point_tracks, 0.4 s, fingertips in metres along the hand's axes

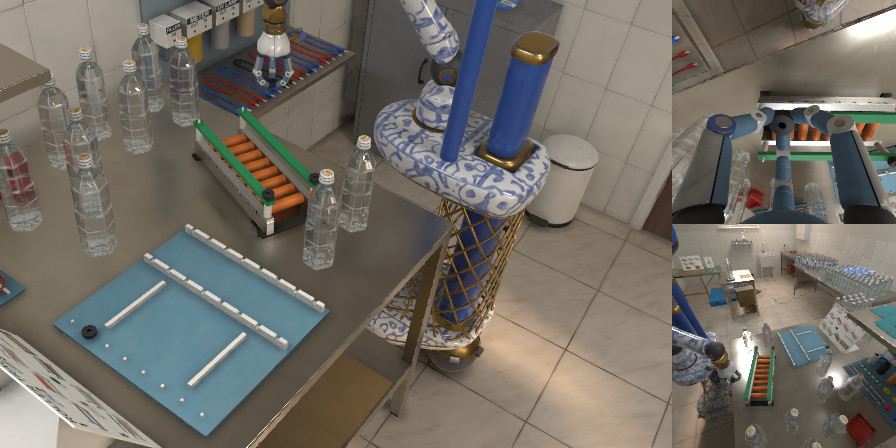R -173 -390 1904, -9 75 65, 10 66 -75, 22, tips 0 -20 146, 16 8 145, -17 8 146. Base. Camera 1200, 9 -75 -66
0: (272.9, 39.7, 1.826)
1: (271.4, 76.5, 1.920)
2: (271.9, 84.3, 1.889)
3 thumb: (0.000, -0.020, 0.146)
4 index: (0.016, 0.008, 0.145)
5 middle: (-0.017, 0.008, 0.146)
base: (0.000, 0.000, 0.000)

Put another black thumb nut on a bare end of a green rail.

0: (243.8, 50.4, 1.853)
1: (241.0, 87.6, 1.940)
2: (246.0, 92.3, 1.924)
3 thumb: (0.001, 0.001, 0.134)
4 index: (-0.002, -0.007, 0.133)
5 middle: (0.001, -0.006, 0.134)
